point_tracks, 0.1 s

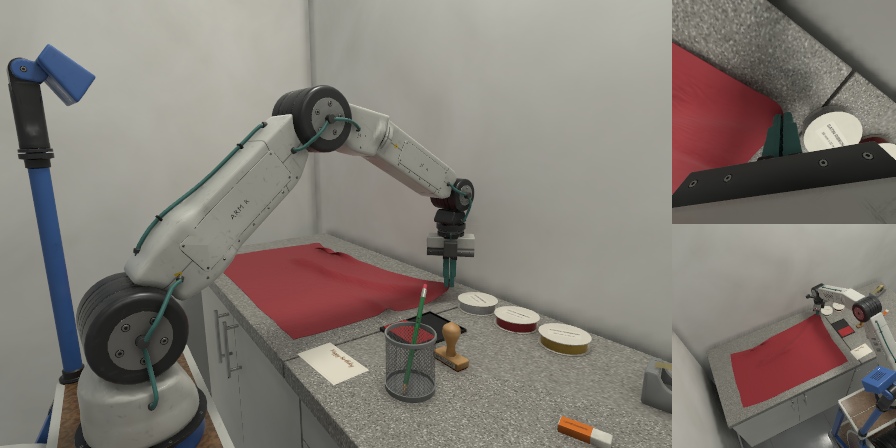R 286 145 1029, 3 98 21, 97 3 -25, 2. Camera 402, -3 -98 -20
0: (449.6, 234.4, 1.004)
1: (443.6, 280.3, 1.032)
2: (452.6, 280.9, 1.026)

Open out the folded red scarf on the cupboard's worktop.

0: (449.8, 234.8, 1.003)
1: (444.4, 280.8, 1.031)
2: (452.6, 281.3, 1.026)
